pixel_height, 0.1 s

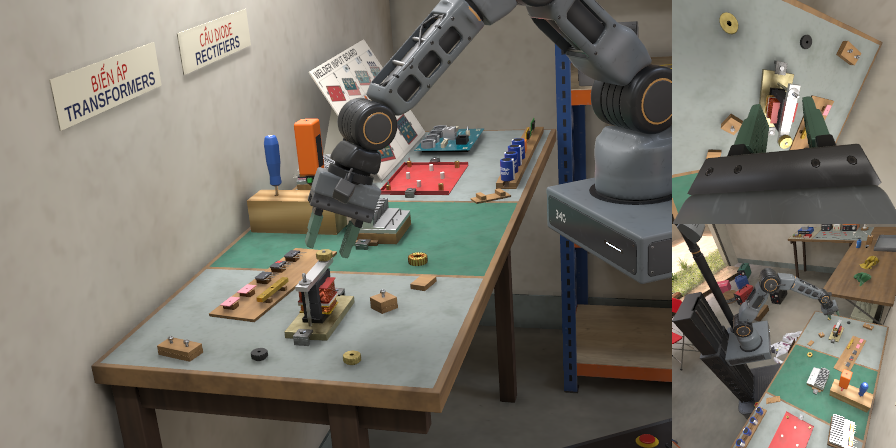R -64 497 1319, -40 90 -18, -91 -42 -6, 44. Base. Camera 644, -4 33 94, 99 10 0

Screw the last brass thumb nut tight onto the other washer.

R330248145511469509500 B500500500
